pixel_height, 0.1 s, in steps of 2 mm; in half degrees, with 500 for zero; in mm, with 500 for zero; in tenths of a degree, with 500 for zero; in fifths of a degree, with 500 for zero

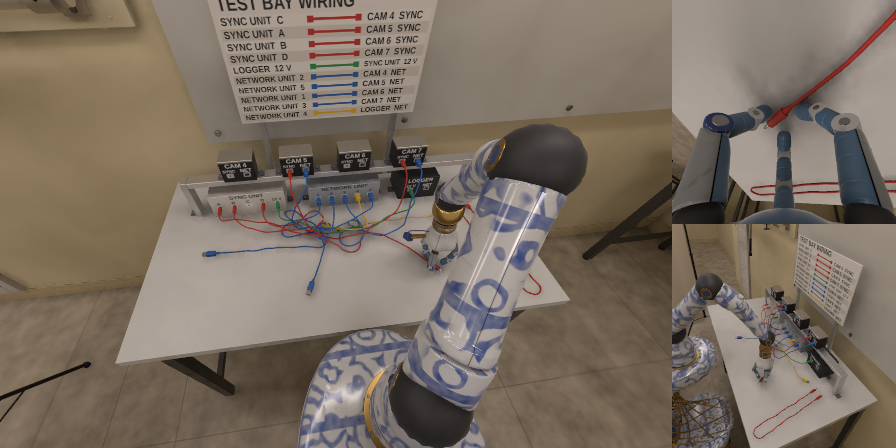R 296 705 446, 9 99 -9, 52 3 85, 32, tips 0 -24 146, 21 12 147, -21 12 147. Base. Head -8 50. Camera 1525, 0 77 64, 100 0 0

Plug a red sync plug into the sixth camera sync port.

R433261408500500500493t500504500i496498500m503498500 B500500500
